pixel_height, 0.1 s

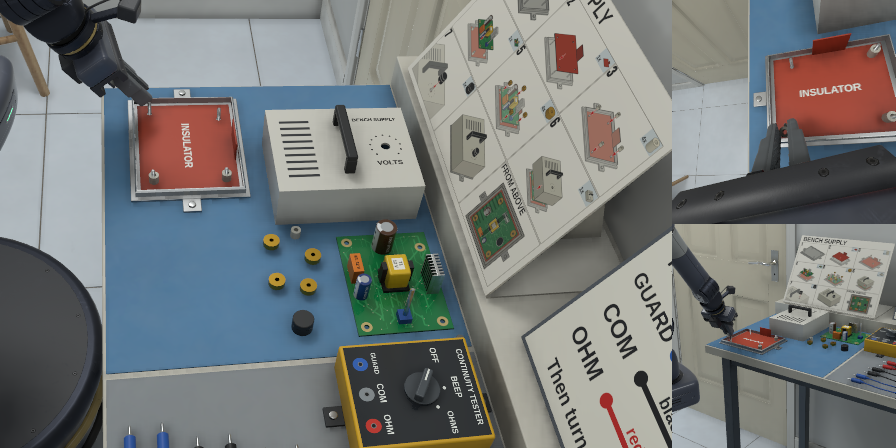R -164 836 954, 53 82 21, 35 1 -94, 12. Base. Camera 886, 10 74 66, 99 -13 0

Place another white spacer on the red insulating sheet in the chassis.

R143090048499500500488 B500500500
